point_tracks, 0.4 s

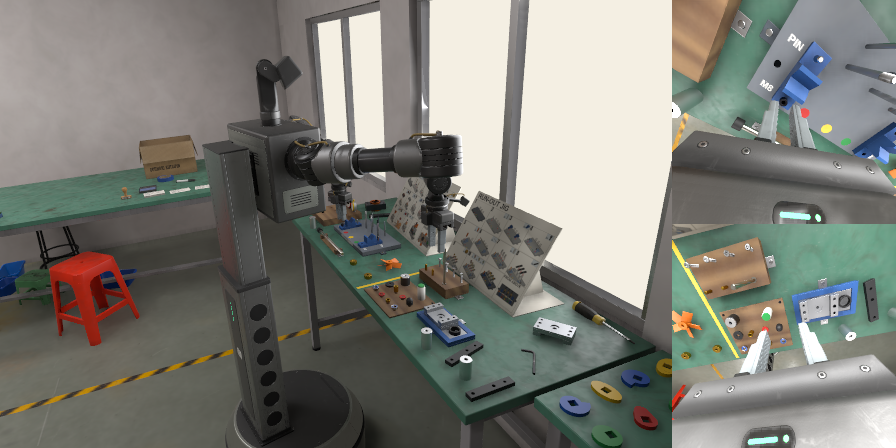R 307 65 1416, 7 93 36, 35 32 -88, 41. L 27 -31 2104, 9 93 36, 69 20 -69, 17. Base. Camera 810, -7 -93 -36
0: (435.9, 207.3, 1.373)
1: (430.2, 240.8, 1.443)
2: (441.0, 247.9, 1.389)
10: (338.5, 191.0, 2.060)
11: (343.7, 216.9, 2.091)
12: (338.0, 215.3, 2.117)
base: (0.000, 0.000, 0.000)

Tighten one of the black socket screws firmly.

0: (435.8, 207.2, 1.373)
1: (430.1, 240.7, 1.443)
2: (440.9, 247.8, 1.389)
10: (338.6, 191.1, 2.060)
11: (344.9, 215.7, 2.107)
12: (336.9, 216.9, 2.101)
